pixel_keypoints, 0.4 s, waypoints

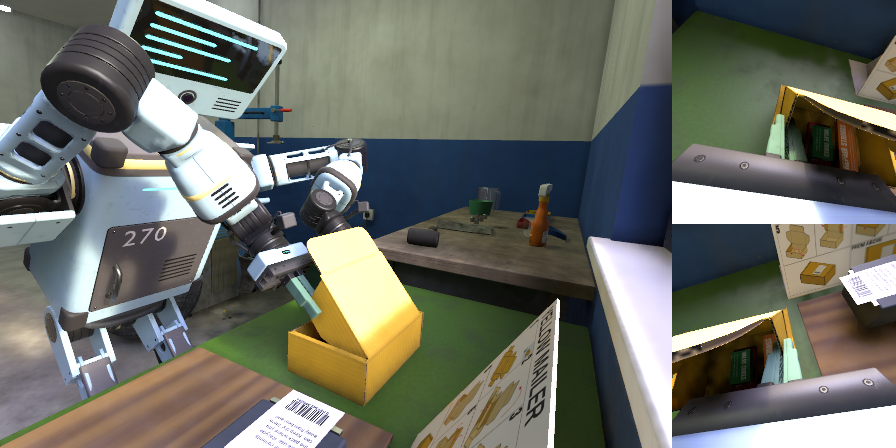R -35 143 605, 61 73 -31, -56 13 -82, 2. L 85 116 780, 61 73 -31, -55 11 -83, 2. Base. Camera 375, 5 -98 -18

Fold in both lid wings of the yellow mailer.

R435552509484624519468636490 L501523508534583508538581501
